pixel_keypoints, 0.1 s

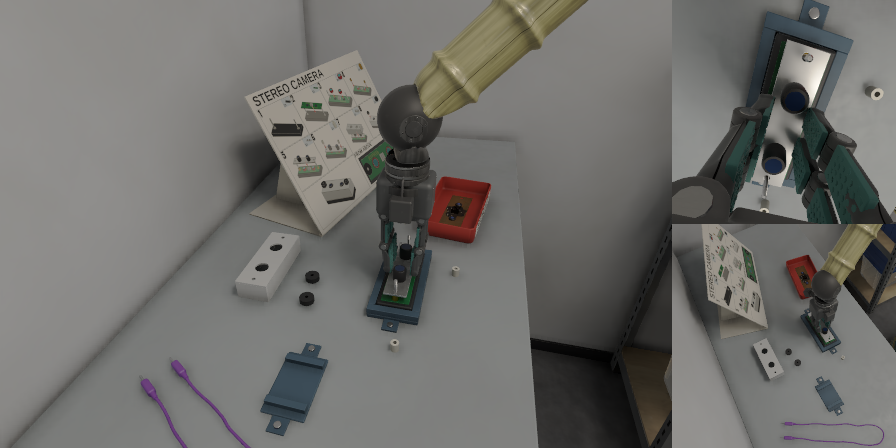R 109 52 719, 5 84 54, 95 12 -27, 29. Camera 498, -5 -84 -54

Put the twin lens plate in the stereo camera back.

R569438489549534491583541489
